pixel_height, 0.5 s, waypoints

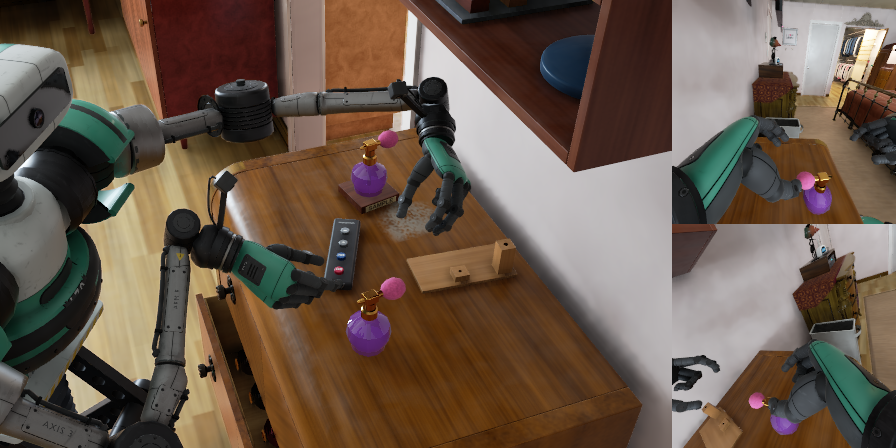R -14 821 907, 79 45 42, 48 -2 -88, 28, tips 15 17 124, 15 76 126, 7 44 74, -10 40 66, -22 40 59. L 134 802 1016, -44 71 -55, -59 23 77, 61, tips 15 -9 124, 24 -84 125, 6 -85 125, -10 -41 65, -21 -39 59. Base. Camera 1020, 0 63 78, 100 0 0

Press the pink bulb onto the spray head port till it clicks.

R325271198500500500500t500501500i499499500m500500500r500500500l501499501 L420211227500500500499t500500500i500500500m500499500r500501501l500500500 B500500500
